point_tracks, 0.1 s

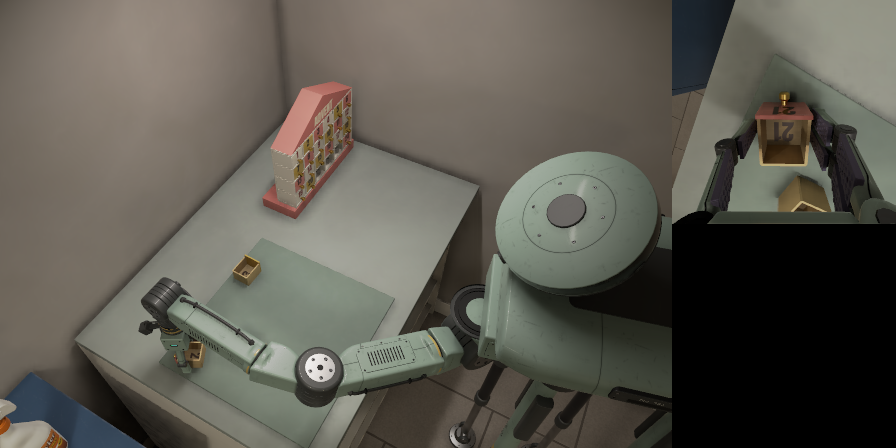R -358 316 1339, 1 65 76, 1 -76 65, 64. Base. Camera 1255, -1 -65 -76
0: (177.0, 328.0, 1.248)
1: (185.2, 368.7, 1.312)
2: (191.5, 337.1, 1.367)
base: (0.000, 0.000, 0.000)

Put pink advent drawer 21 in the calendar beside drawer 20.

0: (176.9, 328.0, 1.248)
1: (186.1, 364.0, 1.320)
2: (190.6, 341.5, 1.359)
